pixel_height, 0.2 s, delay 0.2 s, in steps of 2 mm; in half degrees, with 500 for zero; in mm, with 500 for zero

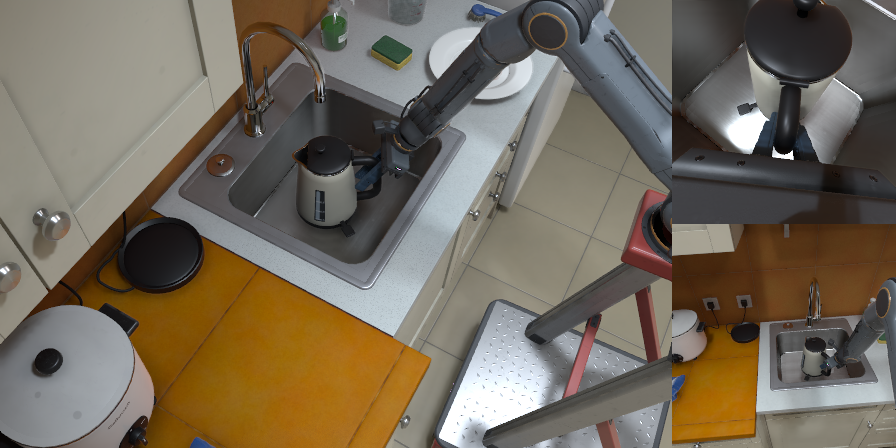R 71 1347 1039, -52 86 1, 2 0 100, 24. Camera 2189, 1 83 56, 100 -1 0

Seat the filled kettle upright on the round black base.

R361176429500500501477
